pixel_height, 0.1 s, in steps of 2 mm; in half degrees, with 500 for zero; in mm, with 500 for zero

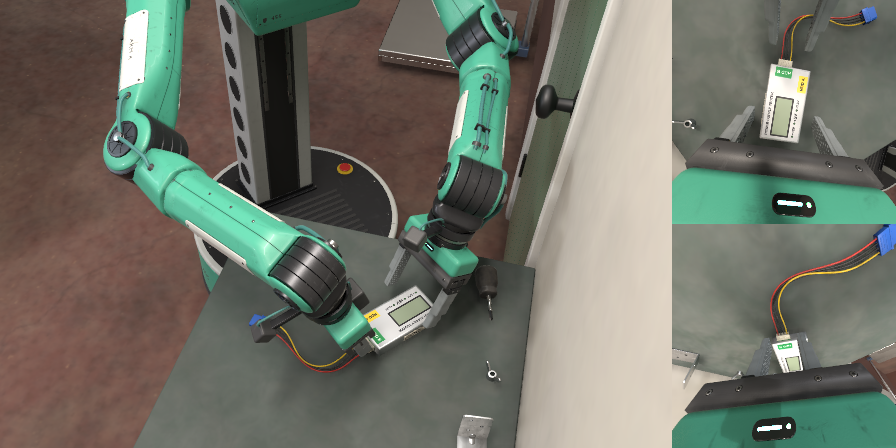R 26 858 563, 28 94 19, -56 0 83, 38. L 115 861 632, -33 92 -23, -56 1 83, 84. Camera 1708, 0 74 67, 100 0 0

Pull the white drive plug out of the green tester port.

R355340417500501500500 L409307411500501501500
